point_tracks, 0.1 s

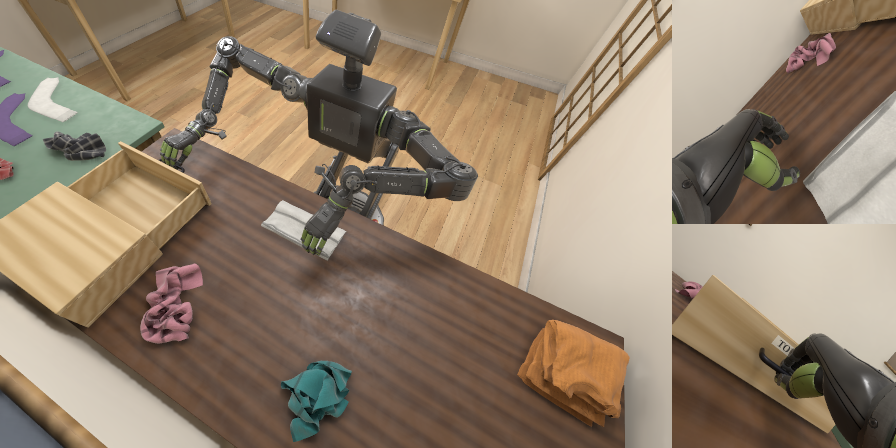R -591 -210 1098, -39 89 24, -27 14 -95, 0, tips 16 44 123, 19 54 124, 4 50 125, -12 56 121, -28 55 109. L -60 48 897, -11 61 78, 68 -53 51, 46, tips 15 -16 124, 21 -77 125, 4 -77 125, -13 -77 121, -27 -80 109. Base. Camera 886, 5 -56 -83
0: (182.8, 134.6, 1.069)
1: (176.2, 166.0, 1.107)
2: (172.0, 165.8, 1.088)
3: (0.016, 0.044, 0.123)
4: (0.019, 0.054, 0.124)
5: (0.004, 0.050, 0.125)
6: (-0.012, 0.056, 0.121)
7: (-0.028, 0.055, 0.109)
10: (317.5, 213.3, 0.803)
11: (322.7, 232.9, 0.914)
12: (307.1, 245.1, 0.881)
13: (0.015, -0.016, 0.124)
14: (0.021, -0.077, 0.125)
15: (0.004, -0.077, 0.125)
16: (-0.013, -0.077, 0.121)
17: (-0.027, -0.080, 0.109)
base: (0.000, 0.000, 0.000)

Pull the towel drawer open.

0: (182.8, 134.3, 1.068)
1: (176.4, 165.9, 1.106)
2: (172.0, 165.7, 1.087)
3: (0.015, 0.039, 0.123)
4: (0.017, 0.059, 0.125)
5: (0.004, 0.052, 0.125)
6: (-0.012, 0.058, 0.121)
7: (-0.029, 0.057, 0.109)
10: (317.6, 213.3, 0.803)
11: (322.8, 232.9, 0.914)
12: (307.1, 245.1, 0.880)
15: (0.004, -0.078, 0.125)
